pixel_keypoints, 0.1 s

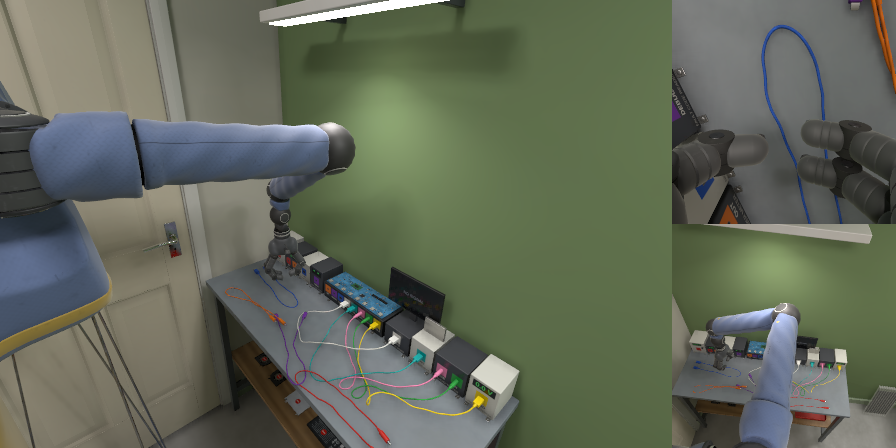R -198 205 1319, 1 91 42, -95 14 -27, 22, tips 0 -23 159, 15 22 160, -15 21 160. Base. Camera 814, 1 -91 -41

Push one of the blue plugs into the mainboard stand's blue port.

R438528529447564532434569525t500500500i500500500m500500500 B500500500
